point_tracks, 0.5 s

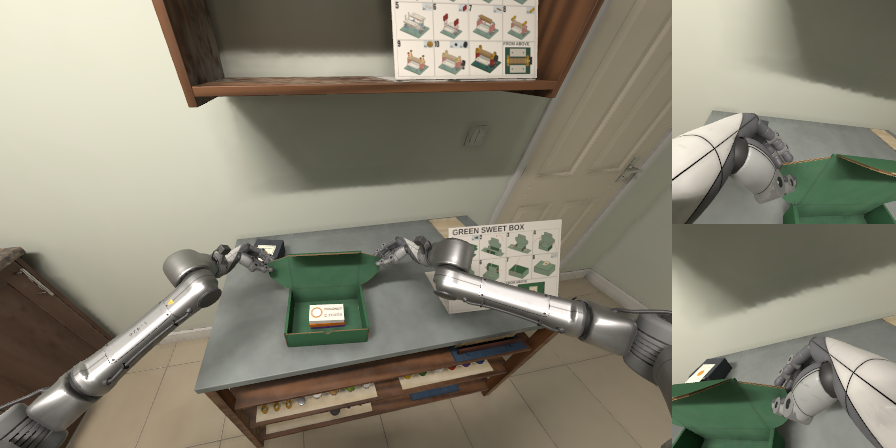R 139 114 725, -76 51 41, 10 -53 84, 15, tips 16 35 134, 25 66 136, 6 67 135, -11 66 131. L -210 129 706, 75 45 50, 24 51 -82, 17, tips 16 -34 134, 25 -67 135, 6 -67 135, -11 -66 132. Base. Camera 715, 0 -81 -59
0: (411.2, 240.8, 0.675)
1: (378.3, 262.0, 0.710)
2: (377.6, 254.9, 0.739)
3: (0.016, 0.035, 0.134)
4: (0.025, 0.066, 0.136)
5: (0.006, 0.067, 0.135)
6: (-0.011, 0.066, 0.131)
10: (231.4, 249.2, 0.647)
11: (268.5, 267.9, 0.691)
12: (268.5, 260.2, 0.721)
13: (0.016, -0.034, 0.134)
14: (0.025, -0.067, 0.135)
15: (0.006, -0.067, 0.135)
16: (-0.011, -0.066, 0.132)
base: (0.000, 0.000, 0.000)

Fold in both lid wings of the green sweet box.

0: (409.3, 241.6, 0.676)
1: (376.4, 261.9, 0.714)
2: (376.0, 256.5, 0.737)
3: (0.017, 0.043, 0.132)
4: (0.025, 0.062, 0.134)
5: (0.006, 0.065, 0.135)
6: (-0.011, 0.063, 0.131)
10: (233.4, 249.9, 0.648)
11: (270.3, 267.5, 0.696)
12: (270.3, 261.7, 0.719)
13: (0.017, -0.039, 0.135)
14: (0.025, -0.062, 0.136)
15: (0.006, -0.061, 0.136)
16: (-0.011, -0.062, 0.132)
